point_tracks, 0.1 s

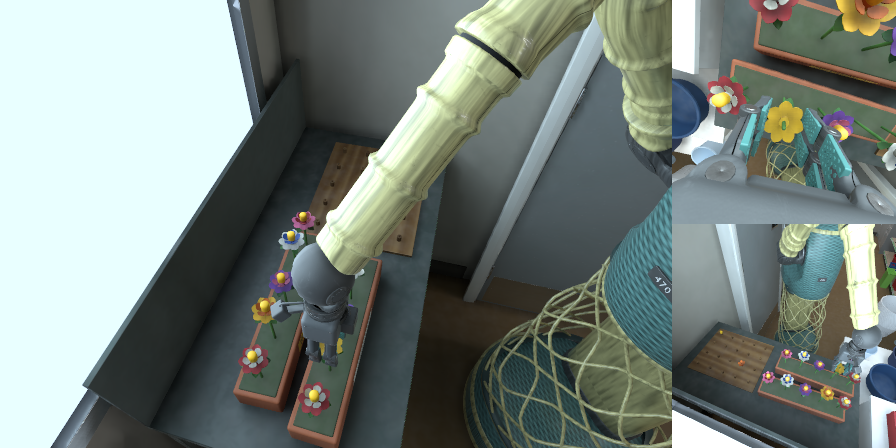R -15 213 729, 1 63 77, 27 -75 61, 42. Base. Camera 912, -2 -63 -78
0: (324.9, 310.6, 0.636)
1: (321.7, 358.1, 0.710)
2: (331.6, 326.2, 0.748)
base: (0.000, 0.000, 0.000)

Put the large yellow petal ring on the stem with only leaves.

0: (324.9, 310.9, 0.637)
1: (320.5, 362.2, 0.707)
2: (332.6, 322.9, 0.753)
